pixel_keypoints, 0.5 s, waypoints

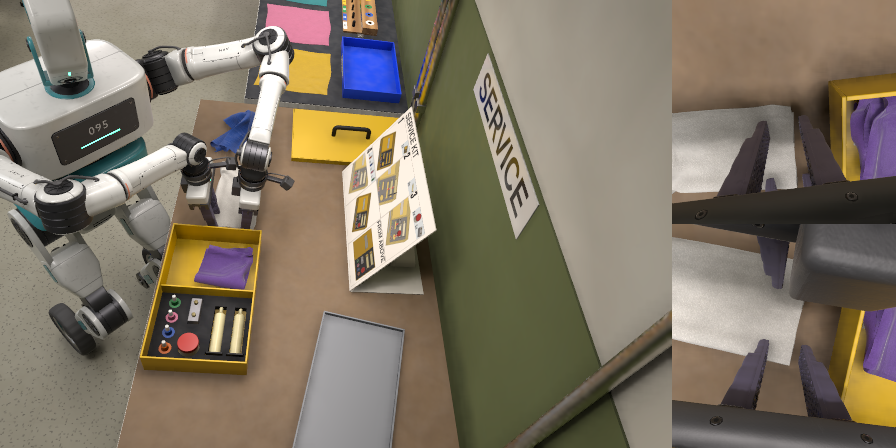R -323 -18 1400, 2 58 81, 2 81 -58, 37. L -238 -8 1406, -22 56 80, 1 82 -58, 36. Base. Camera 1131, 13 -63 -77

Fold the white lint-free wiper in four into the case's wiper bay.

R368453510 L414457506409511506411485506
